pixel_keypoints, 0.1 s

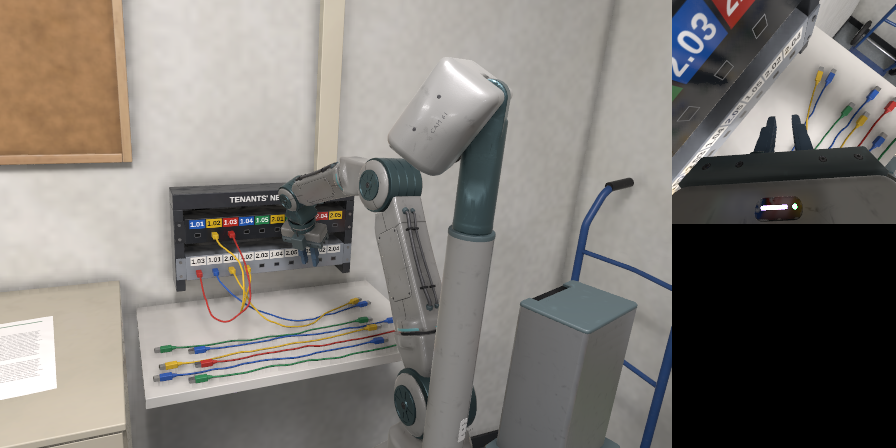R -69 96 1401, 11 76 64, 92 17 -36, 22. Base. Camera 660, 5 -95 -30

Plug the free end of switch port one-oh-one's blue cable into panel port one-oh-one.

R484519524488566521500572516 B500500500
